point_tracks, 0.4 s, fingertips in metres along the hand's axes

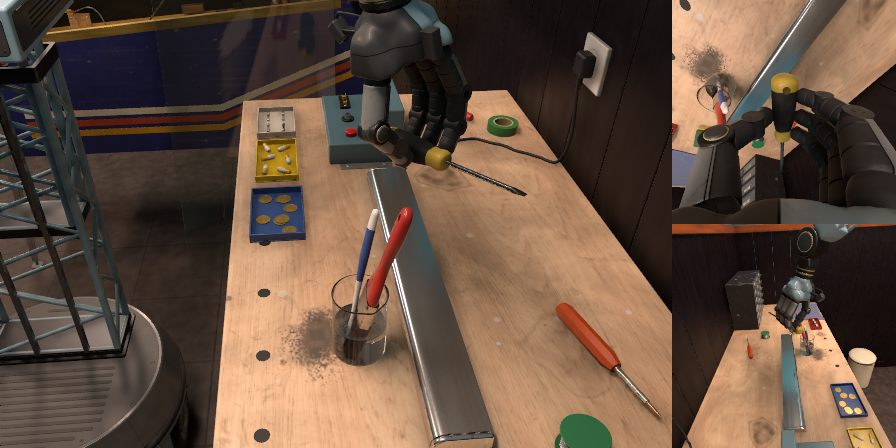R 99 -104 776, 25 77 58, 73 -54 41, 26, tips 0 -26 176, 30 23 178, 0 24 178, -30 21 178. Camera 610, -1 -81 -59
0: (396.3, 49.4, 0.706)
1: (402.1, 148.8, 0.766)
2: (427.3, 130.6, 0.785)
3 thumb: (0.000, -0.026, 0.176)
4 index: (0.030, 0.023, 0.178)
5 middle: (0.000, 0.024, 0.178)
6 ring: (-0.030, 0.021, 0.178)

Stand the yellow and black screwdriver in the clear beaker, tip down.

0: (338.0, 40.0, 0.650)
1: (372.9, 136.1, 0.719)
2: (395.8, 121.5, 0.718)
3 thumb: (0.000, -0.012, 0.170)
4 index: (0.030, 0.015, 0.176)
5 middle: (0.000, 0.016, 0.175)
6 ring: (-0.030, 0.014, 0.175)
